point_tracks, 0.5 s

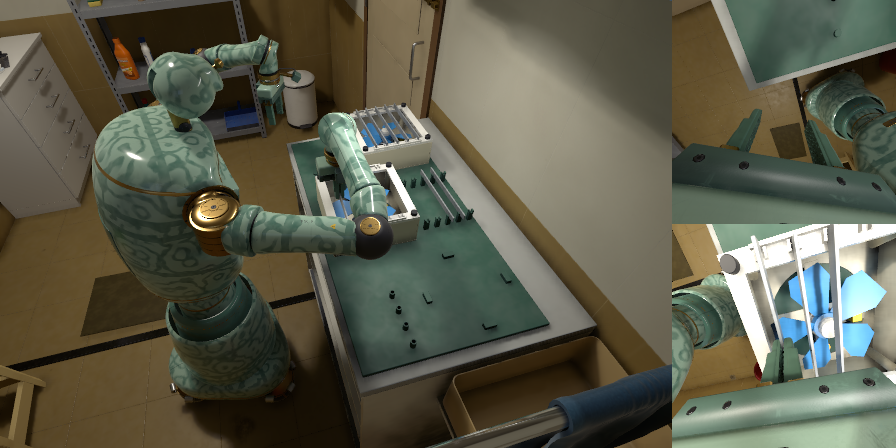R 9 -85 1049, 3 66 75, 98 -18 12, 3. L -199 -360 1260, 4 68 73, -25 71 -65, 60. Base. Camera 1659, -4 -68 -73
0: (337.4, 158.2, 0.958)
1: (334.3, 193.0, 1.047)
2: (342.4, 191.6, 1.050)
10: (269.0, 80.2, 1.172)
11: (270.7, 121.2, 1.233)
12: (279.3, 108.5, 1.286)
base: (0.000, 0.000, 0.000)

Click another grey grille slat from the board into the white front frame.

0: (337.3, 159.7, 0.963)
1: (335.1, 194.9, 1.050)
2: (342.3, 193.6, 1.053)
